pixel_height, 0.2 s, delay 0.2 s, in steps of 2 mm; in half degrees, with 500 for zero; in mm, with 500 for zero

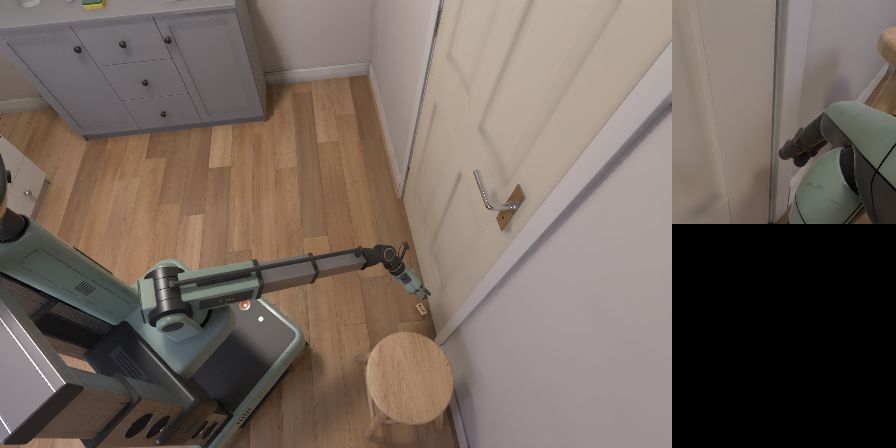R 280 1392 539, 47 87 17, 42 -5 -91, 85, tips 15 -4 124, 23 96 127, 6 97 125, -10 40 66. Camera 1764, -4 86 51, 100 4 0

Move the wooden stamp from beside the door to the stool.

R418286169500500500501t500500500i501504498m500500500r500500500
